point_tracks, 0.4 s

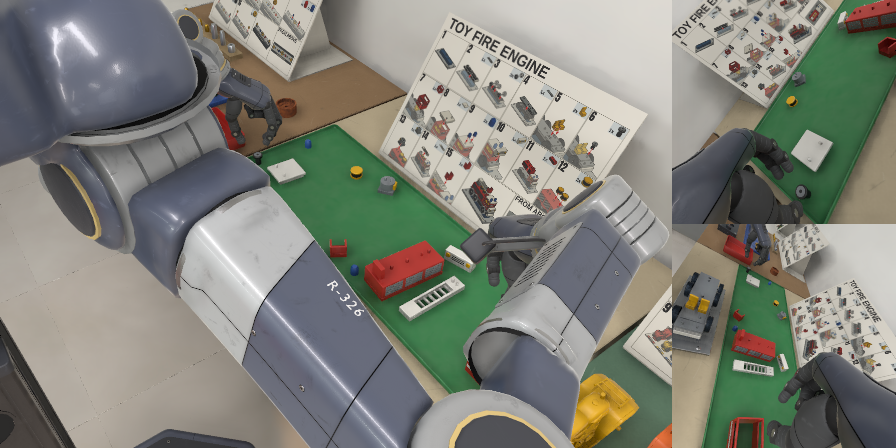R 198 78 736, -1 73 68, -14 -68 72, 11, tips 15 28 124, 15 66 125, 6 43 74, -10 40 66, -21 39 60. L -158 -168 1173, -1 73 68, -99 6 -8, 32, tips 15 -23 125, 24 -70 126, 6 -70 125, -10 -40 66, -22 -39 60. Base. Camera 748, 1 -73 -68
0: (521.3, 214.3, 0.654)
1: (503.7, 297.9, 0.725)
2: (495.1, 278.3, 0.747)
3: (0.015, 0.028, 0.124)
4: (0.015, 0.066, 0.125)
5: (0.006, 0.043, 0.074)
6: (-0.010, 0.040, 0.066)
7: (-0.021, 0.039, 0.060)
10: (247.4, 80.3, 1.092)
11: (239.2, 136.6, 1.171)
12: (266.3, 135.3, 1.175)
13: (0.015, -0.023, 0.125)
14: (0.024, -0.070, 0.126)
15: (0.006, -0.070, 0.125)
16: (-0.010, -0.040, 0.066)
17: (-0.022, -0.039, 0.060)
base: (0.000, 0.000, 0.000)

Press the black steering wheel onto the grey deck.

0: (521.3, 214.2, 0.654)
1: (503.7, 297.8, 0.725)
2: (495.1, 278.3, 0.747)
3: (0.015, 0.029, 0.124)
5: (0.007, 0.043, 0.073)
7: (-0.021, 0.039, 0.059)
10: (249.0, 84.1, 1.097)
11: (240.7, 139.9, 1.176)
12: (267.6, 138.6, 1.181)
13: (0.015, -0.024, 0.125)
14: (0.024, -0.071, 0.125)
15: (0.006, -0.070, 0.126)
16: (-0.010, -0.040, 0.067)
17: (-0.021, -0.039, 0.060)
